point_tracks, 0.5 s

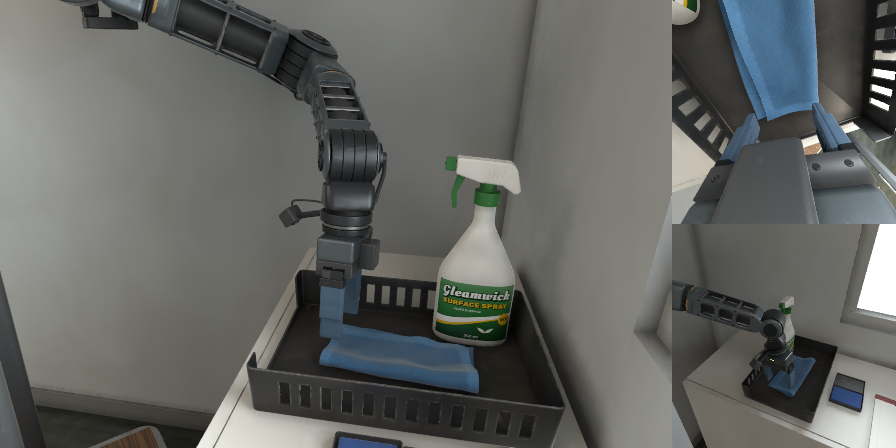R 6 129 668, -5 97 23, -29 21 -93, 77. Camera 410, 2 -93 -36
0: (344.3, 232.5, 0.640)
1: (348.5, 302.3, 0.713)
2: (329.0, 329.4, 0.622)

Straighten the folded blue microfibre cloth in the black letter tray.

0: (344.8, 247.7, 0.648)
1: (349.5, 315.4, 0.721)
2: (330.3, 344.0, 0.630)
